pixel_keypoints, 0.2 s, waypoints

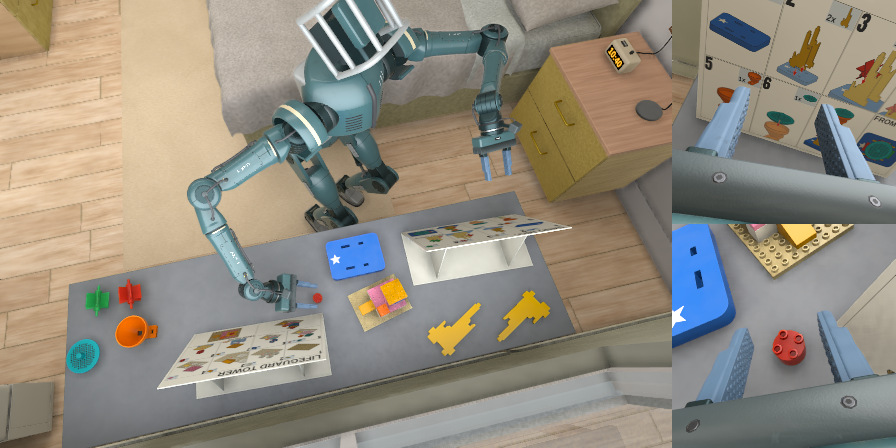R -73 231 1193, 83 20 52, 0 93 -36, 54. L 485 -150 1118, 24 94 25, -96 27 -10, 55. Base. Camera 1256, -2 -36 -93

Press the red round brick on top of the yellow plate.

R443600506477589506477623506 L654364500
